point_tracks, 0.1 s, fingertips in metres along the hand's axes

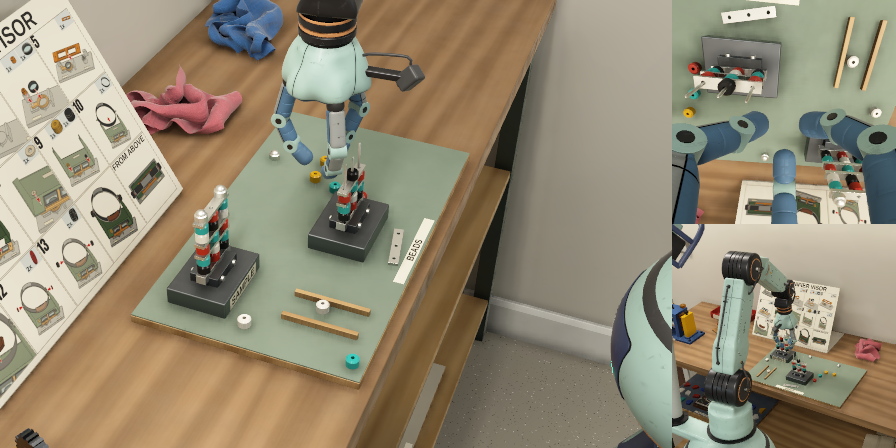R -13 -76 1151, -2 78 62, -71 43 -56, 26, tips 0 -21 146, 18 11 146, -18 11 147. Base. Camera 815, 4 -78 -62
0: (325.7, 59.1, 1.076)
1: (338.5, 146.4, 1.164)
2: (308.5, 162.7, 1.138)
3 thumb: (0.000, -0.021, 0.146)
4 index: (0.018, 0.011, 0.146)
5 middle: (-0.018, 0.011, 0.147)
base: (0.000, 0.000, 0.000)

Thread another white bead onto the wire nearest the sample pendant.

0: (295.5, 91.7, 1.050)
1: (308.4, 176.8, 1.140)
2: (281.9, 197.4, 1.110)
3 thumb: (0.000, -0.022, 0.146)
